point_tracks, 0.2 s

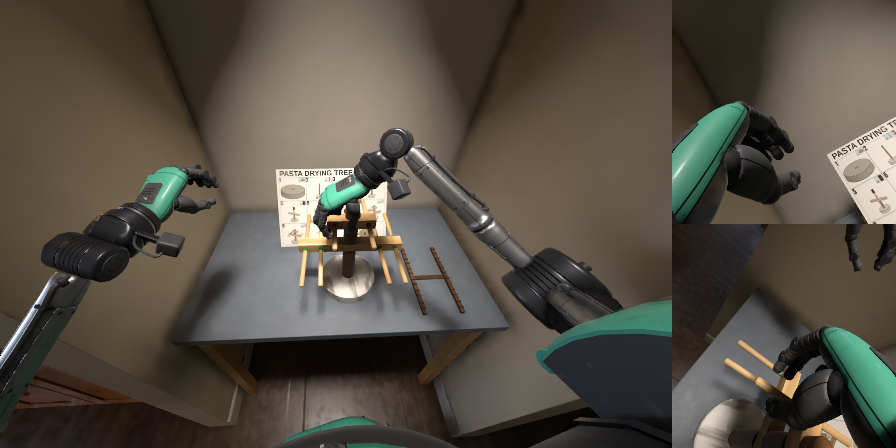R 5 16 510, 1 73 69, -100 5 -4, 28, tips 15 25 125, 24 68 126, 6 69 126, -10 41 66, -21 40 59. L -267 -67 477, 20 -3 98, -4 100 4, 20, tips 15 -30 125, 21 -64 125, 4 -64 125, -12 -65 122, -28 -67 109. Base. Head -15 40. Camera 672, 1 -74 -67
0: (337.4, 185.8, 0.428)
1: (347.8, 229.5, 0.511)
2: (326.8, 230.5, 0.509)
3: (0.015, 0.025, 0.125)
4: (0.024, 0.068, 0.126)
5: (0.006, 0.069, 0.126)
6: (-0.010, 0.041, 0.066)
7: (-0.021, 0.040, 0.059)
10: (153.7, 183.7, 0.360)
11: (209.5, 200.8, 0.478)
12: (209.8, 182.1, 0.476)
13: (0.015, -0.030, 0.125)
14: (0.021, -0.064, 0.125)
15: (0.004, -0.064, 0.125)
16: (-0.012, -0.065, 0.122)
17: (-0.028, -0.067, 0.109)
base: (0.000, 0.000, 0.000)
head: (-0.256, 0.706)

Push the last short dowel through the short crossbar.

0: (354.0, 177.6, 0.397)
1: (367.1, 224.9, 0.482)
2: (334.9, 226.6, 0.479)
3: (0.015, 0.015, 0.125)
4: (0.024, 0.080, 0.126)
5: (0.006, 0.079, 0.126)
6: (-0.010, 0.041, 0.065)
7: (-0.021, 0.040, 0.060)
10: (153.8, 183.7, 0.359)
11: (209.6, 200.8, 0.478)
12: (209.9, 182.0, 0.476)
13: (0.015, -0.029, 0.125)
14: (0.021, -0.065, 0.126)
17: (-0.027, -0.068, 0.109)
